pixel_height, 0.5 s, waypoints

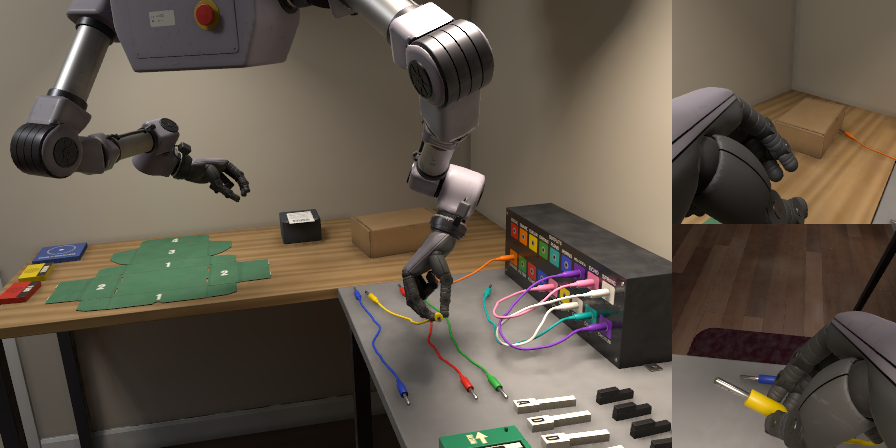R 147 459 954, 22 86 -45, -96 28 8, 6, tips 14 36 124, 21 57 126, 5 56 125, -12 43 56, -28 40 51. L -255 344 1429, 65 75 -14, -42 21 -88, 22, tips 15 -28 124, 22 -65 125, 5 -66 125, -11 -40 66, -27 -38 59. Base. Camera 596, -2 29 96, 100 6 0

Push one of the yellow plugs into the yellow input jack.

R455281173476575444494t506535483i498480491m500484491r500500500l500500500 L239192253500500500501t500500501i500500500m500499499r500500500l500500500 B500500500
